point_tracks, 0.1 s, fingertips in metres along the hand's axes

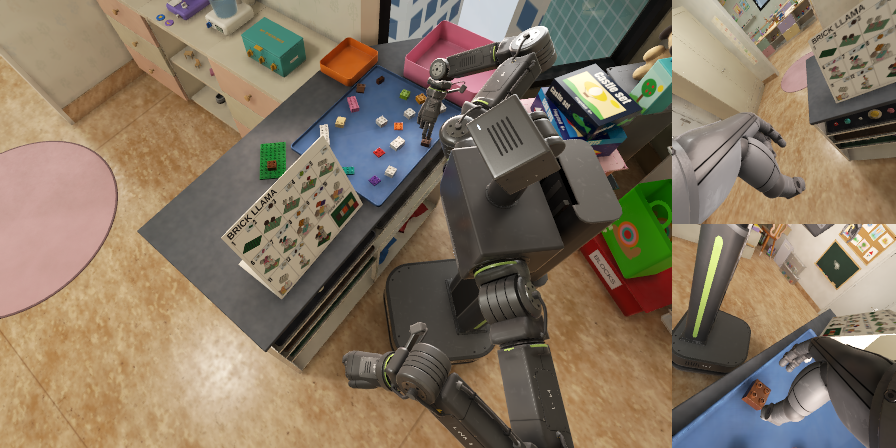R 329 -333 1351, 5 45 89, -40 83 -39, 54, tips 13 6 105, 20 72 106, 6 73 105, -9 34 55, -18 33 49. L 55 289 778, 6 44 89, 98 13 -13, 30, tips 13 -10 104, 12 -69 105, 5 -37 63, -8 -34 55, -17 -32 50. Base. Camera 1157, -6 -45 -89
0: (434.4, 104.0, 1.244)
1: (431.5, 121.1, 1.365)
2: (425.1, 136.5, 1.336)
3 thumb: (0.013, 0.006, 0.105)
4 index: (0.020, 0.072, 0.106)
5 middle: (0.006, 0.073, 0.105)
6 ring: (-0.009, 0.034, 0.055)
7 little: (-0.018, 0.033, 0.049)
10: (362.6, 357.5, 0.671)
11: (374.5, 367.2, 0.775)
12: (350.0, 362.9, 0.782)
13 thumb: (0.013, -0.010, 0.104)
14 index: (0.012, -0.069, 0.105)
15 middle: (0.005, -0.037, 0.063)
16 ring: (-0.008, -0.034, 0.055)
17 little: (-0.017, -0.032, 0.050)
base: (0.000, 0.000, 0.000)

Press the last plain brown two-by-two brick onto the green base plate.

0: (434.2, 104.0, 1.244)
1: (431.3, 121.1, 1.366)
2: (424.9, 136.4, 1.336)
3 thumb: (0.013, 0.005, 0.105)
10: (362.5, 357.5, 0.671)
11: (374.5, 367.2, 0.775)
12: (350.0, 362.9, 0.782)
13 thumb: (0.012, -0.010, 0.105)
16 ring: (-0.008, -0.034, 0.054)
